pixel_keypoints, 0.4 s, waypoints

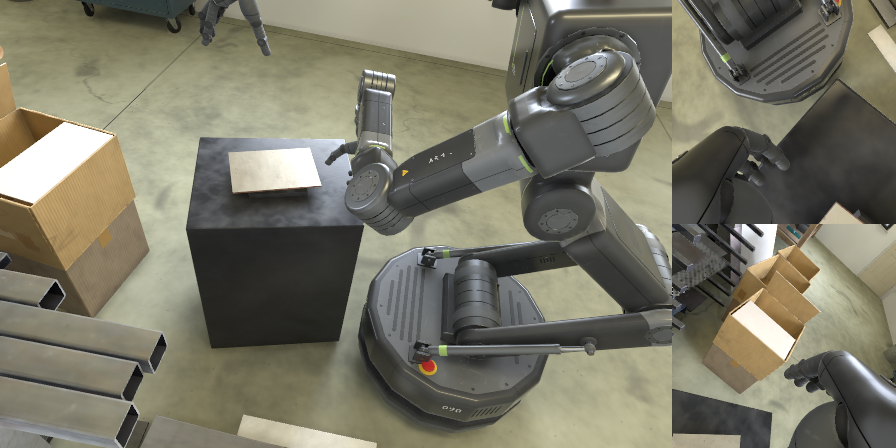R -188 -339 823, -10 69 72, -97 -21 7, 96, tips 15 -12 123, 21 106 124, 4 106 125, -13 107 122, -28 104 102. L 12 -129 1054, -73 44 53, -68 -55 -48, 66, tips 15 -9 124, 21 -85 125, 4 -96 124, -13 -83 122, -28 -87 109. Camera 1279, 10 -69 -72

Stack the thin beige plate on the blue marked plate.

R395134500429239501371222500 L553362474501388476524418474t500501500i500499500m500510501r500497500l500499500
